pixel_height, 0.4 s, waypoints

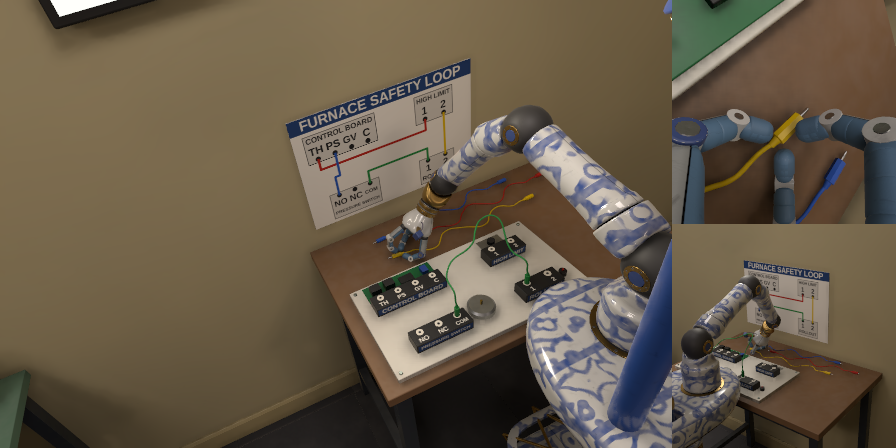R 6 938 959, -58 79 -18, -63 -30 72, 22, tips 0 -19 132, 17 9 133, -16 10 132. Base. Camera 947, -12 63 77, 98 19 0

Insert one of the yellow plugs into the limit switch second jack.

R398254003500500500487t500505500i494497500m505496500
